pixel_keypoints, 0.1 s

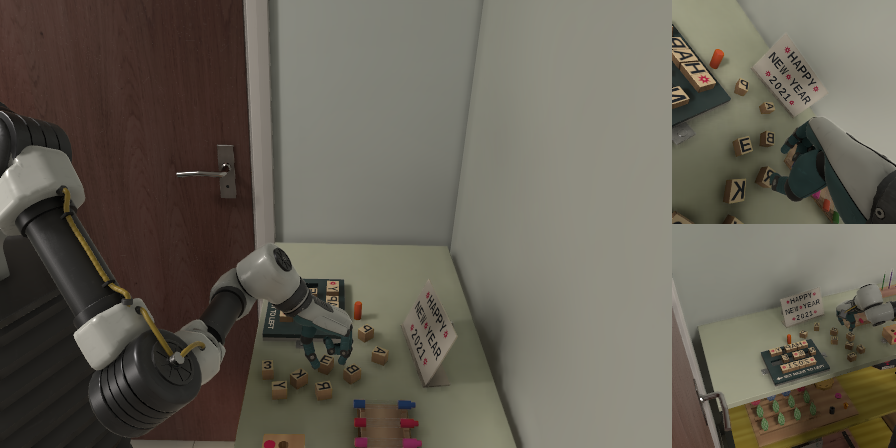R -12 245 1033, 2 95 32, 97 -9 23, 19, tips 15 23 124, 15 71 125, 6 43 74, -10 40 66, -22 39 60. Base. Camera 1583, 2 -89 -46

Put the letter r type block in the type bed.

R491611501482703501503698501t500500500i500499500m500500499r500500500l501500499 B475499498
